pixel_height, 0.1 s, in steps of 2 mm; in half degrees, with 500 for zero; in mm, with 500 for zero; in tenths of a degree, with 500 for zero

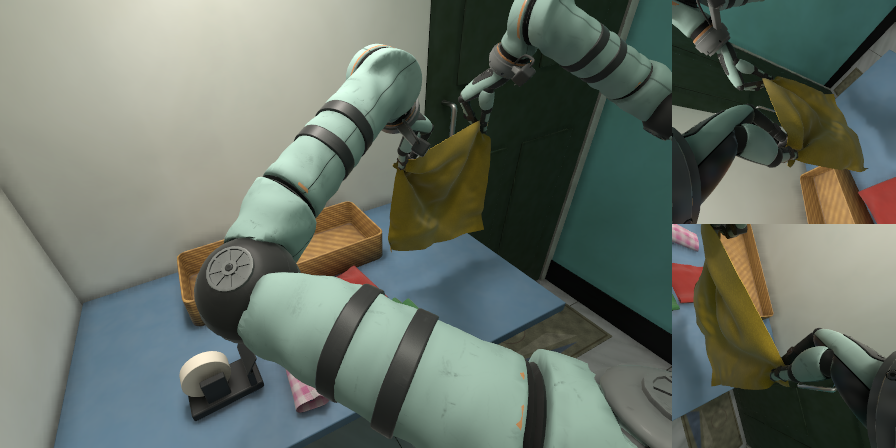R 258 247 666, 26 96 10, -77 14 63, 0, tips 13 35 106, 18 41 105, 4 40 106. L 100 259 560, -16 94 31, -73 10 -68, 0, tips 12 -31 105, 17 -40 105, 3 -39 106. Base. Camera 1370, -5 56 83, 100 8 0

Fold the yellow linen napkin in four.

R481127561501500500500t503526489i497484493m500492496 L406161555500499500500t504475489i499515492m501509495 B500500500
